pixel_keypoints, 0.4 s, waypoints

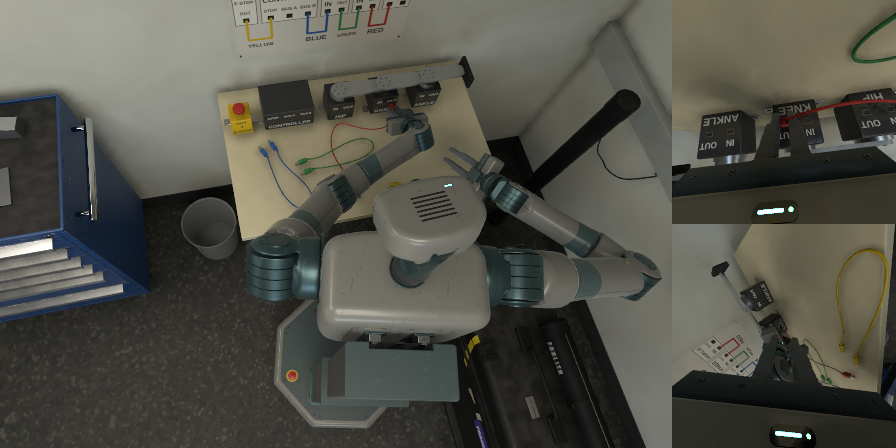R 355 -210 1427, -46 -54 70, -44 83 35, 24. L 196 -395 1610, -23 -52 83, -97 18 -16, 15. Base. Camera 1395, 8 -35 -93

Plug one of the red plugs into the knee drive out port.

R639424501617388500610406501 L567348501548332500562328501 B500500500
